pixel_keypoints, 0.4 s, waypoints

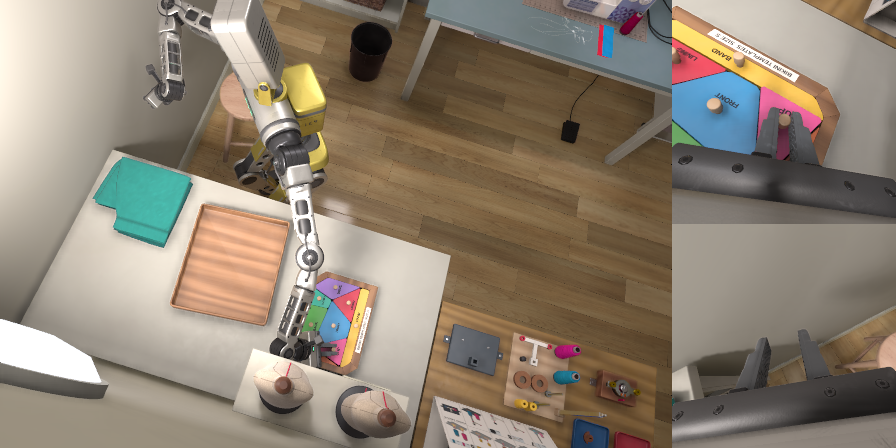R -677 -474 1733, -65 -14 75, 54 -77 33, 33. L -11 414 1562, 72 18 67, 7 94 -33, 13. Base. Camera 1648, 10 -34 -94

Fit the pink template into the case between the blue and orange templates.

R328302500 L468686506496690507495682504 B500500500
